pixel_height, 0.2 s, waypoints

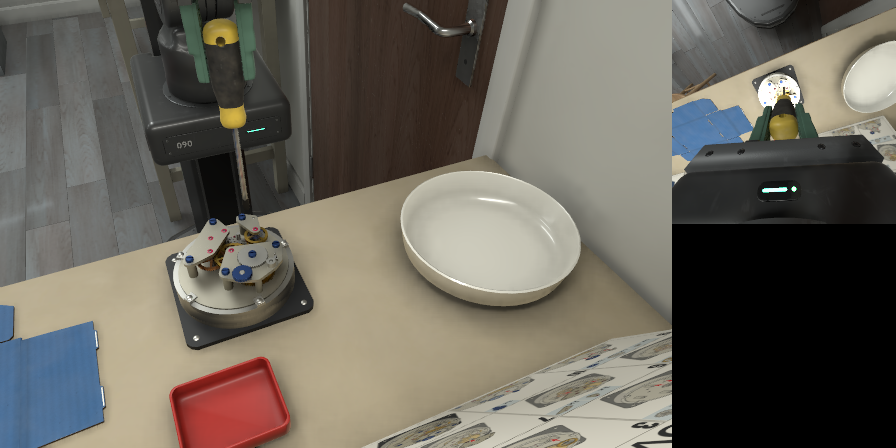R -104 234 467, 1 100 -2, 99 -1 13, 32. Camera 485, 0 69 73, 100 -1 0

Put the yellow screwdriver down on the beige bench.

R245064253494536494469
